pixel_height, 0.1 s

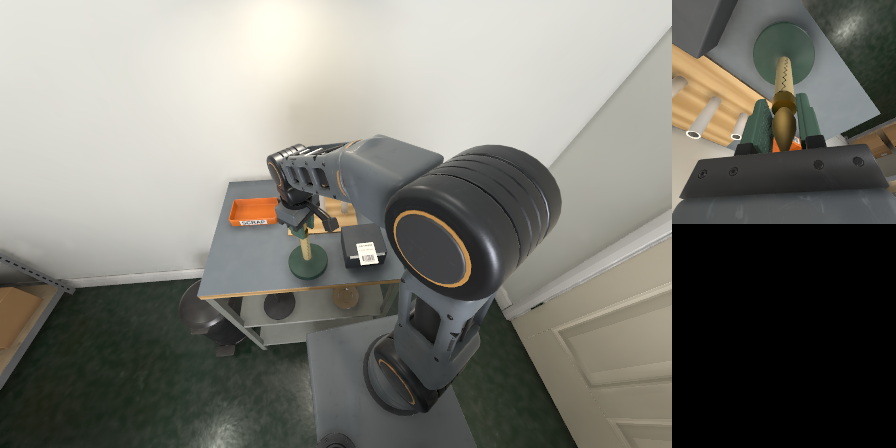R -85 474 366, 0 100 -1, -51 0 -86, 28. Base. Camera 652, 0 78 62, 100 0 0

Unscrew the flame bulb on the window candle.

R302227179500555500500 B500500500
